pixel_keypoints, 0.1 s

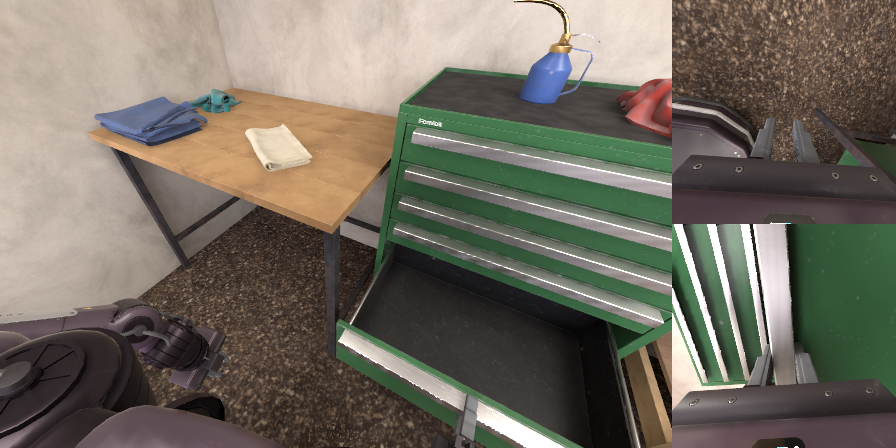R 261 358 512, 51 -58 63, 1 74 67, 24. L -279 341 624, 9 62 78, 29 -76 58, 22. Base. Head 29 41. Camera 1149, 0 -75 -66

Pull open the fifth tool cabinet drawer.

R616874490630772507627776476 L358692500 B500500500 E499500
